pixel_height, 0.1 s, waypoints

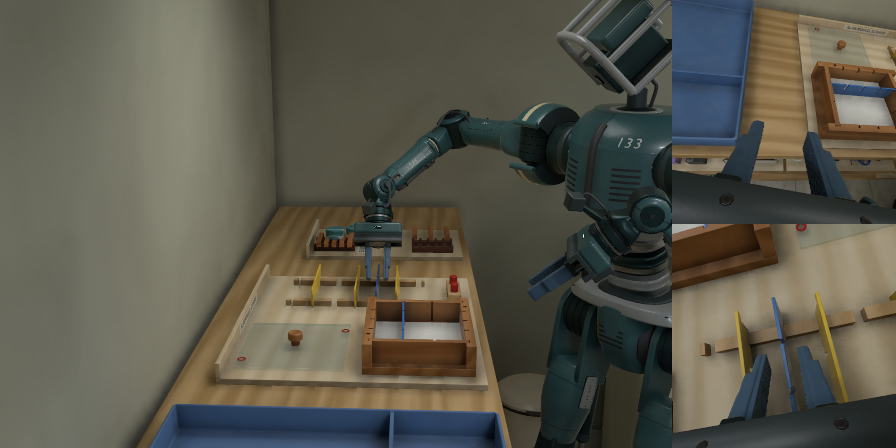R 84 631 1821, -5 82 -57, -100 0 8, 28. L 315 462 1265, -74 65 20, 26 0 97, 40. Base. Camera 702, 0 27 96, 100 2 0

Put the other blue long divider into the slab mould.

R376279058500500500500 L537285240 B500500500
